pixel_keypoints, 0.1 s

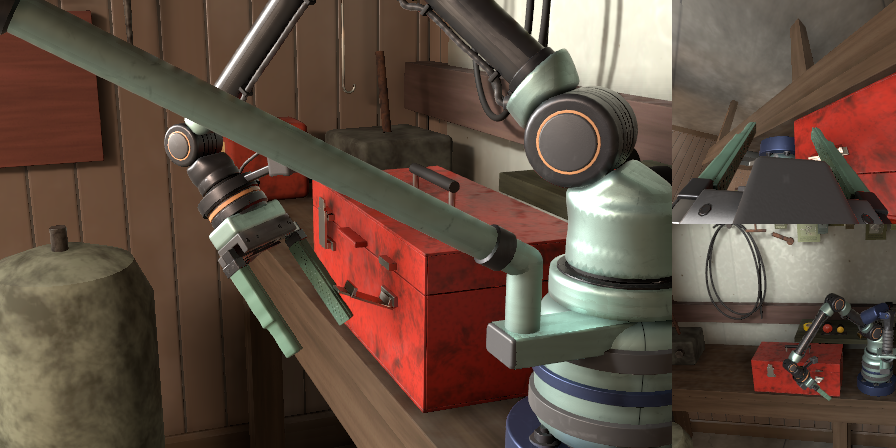R -21 105 870, 56 82 -13, 57 -26 78, 80. Camera 1096, -2 -97 -26

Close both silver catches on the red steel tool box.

R422465491450640496509590494
